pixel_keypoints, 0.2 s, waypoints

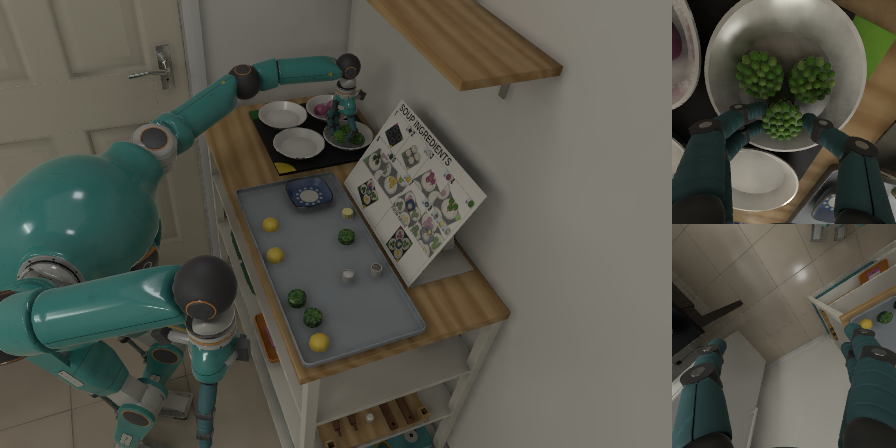R -164 239 786, -7 72 70, 15 -68 72, 126, tips 0 -75 146, 12 74 147, -12 74 147. L 18 -281 1721, -7 71 70, 62 58 -53, 38, tips 0 28 145, 12 -27 146, -12 -28 146. Base. Camera 1039, 7 -72 -69

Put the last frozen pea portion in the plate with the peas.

R378676500 L508320504508374506500364501t500494498i500504499m500505499 B500500500
